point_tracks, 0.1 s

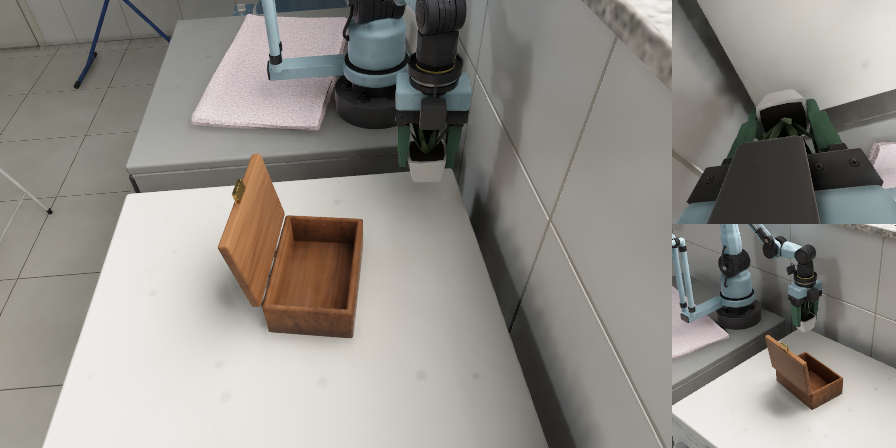R 133 -101 746, 5 69 72, -99 -3 10, 57. Camera 555, -5 -69 -72
0: (432.3, 82.1, 0.659)
1: (451.8, 154.8, 0.742)
2: (398.9, 154.0, 0.749)

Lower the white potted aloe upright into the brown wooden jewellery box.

0: (429.5, 65.4, 0.632)
1: (446.6, 145.0, 0.712)
2: (398.9, 139.9, 0.726)
